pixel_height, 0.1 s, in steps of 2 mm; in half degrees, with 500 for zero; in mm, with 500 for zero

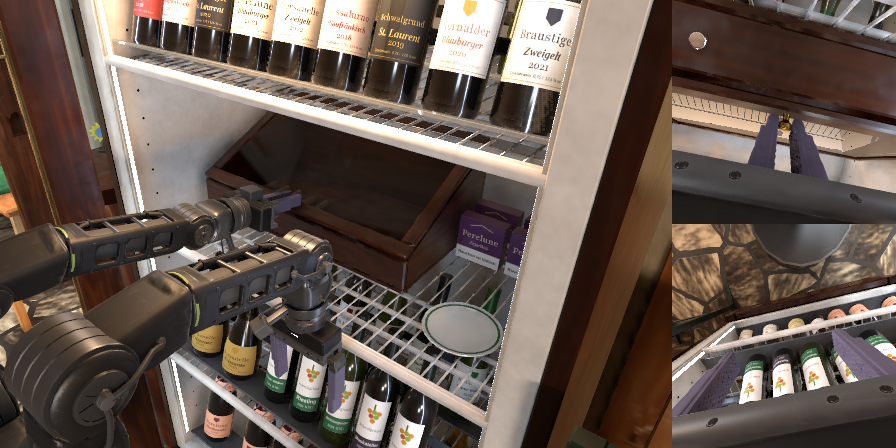R -42 673 614, 0 100 0, -78 0 63, 110. L -91 498 966, 60 19 77, -79 0 62, 16. Camera 1808, 1 50 87, 100 -1 0

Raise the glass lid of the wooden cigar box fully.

R306384568500500500500 L290198655500500500485
